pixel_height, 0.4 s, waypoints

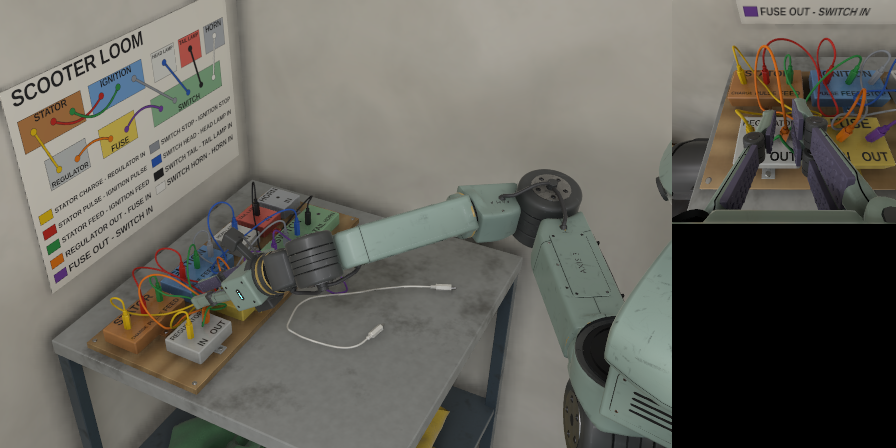R -212 794 987, -72 57 39, 48 0 88, 17. Base. Camera 892, -1 56 83, 100 1 0

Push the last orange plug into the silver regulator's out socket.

R207305075500500500500 B500500500
